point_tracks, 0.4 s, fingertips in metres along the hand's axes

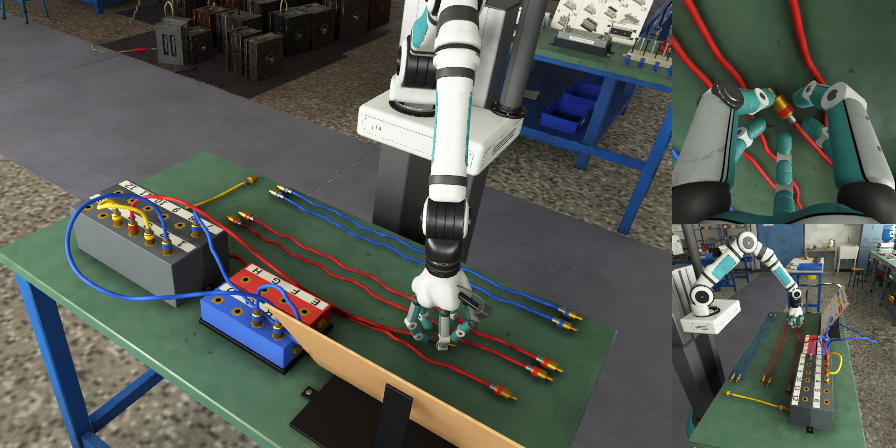R 193 202 1076, 5 84 54, -94 -14 31, 42, tips 0 -29 147, 27 -9 147, 17 23 147, -17 24 147, -27 -9 147. Base. Camera 798, 6 -82 -57
0: (441.1, 280.4, 1.012)
1: (454.9, 334.1, 1.067)
2: (421.7, 327.6, 1.086)
3 thumb: (0.000, -0.029, 0.147)
4 index: (0.027, -0.009, 0.147)
5 middle: (0.017, 0.023, 0.147)
6 ring: (-0.017, 0.024, 0.147)
7 little: (-0.027, -0.009, 0.147)
base: (0.000, 0.000, 0.000)

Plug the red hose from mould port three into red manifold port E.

0: (441.3, 284.4, 1.017)
1: (455.3, 337.8, 1.071)
2: (421.8, 331.3, 1.091)
3 thumb: (0.000, -0.030, 0.146)
4 index: (0.028, -0.009, 0.147)
